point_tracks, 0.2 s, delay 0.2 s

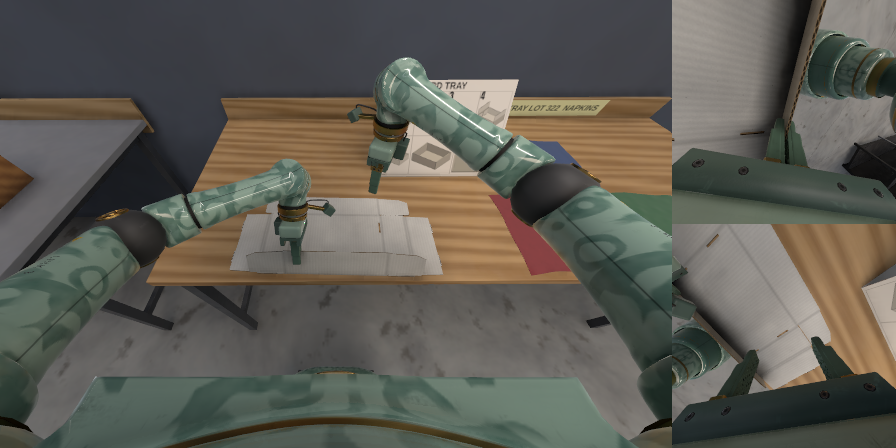R 107 -116 561, -1 58 81, 40 -74 54, 74. L -101 90 582, -1 89 45, -2 45 -89, 2. Base. Head 0 54. Camera 571, 0 -58 -81
0: (387.4, 133.0, 0.463)
1: (371.8, 189.0, 0.535)
2: (382.9, 165.3, 0.586)
10: (292.8, 215.7, 0.528)
11: (295.3, 260.1, 0.573)
12: (296.8, 255.1, 0.592)
base: (0.000, 0.000, 0.000)
head: (0.001, 0.948)

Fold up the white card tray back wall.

0: (393.5, 116.0, 0.445)
1: (381.3, 177.0, 0.516)
2: (383.2, 152.7, 0.568)
10: (294.2, 213.2, 0.558)
11: (295.4, 259.5, 0.579)
12: (296.7, 256.4, 0.598)
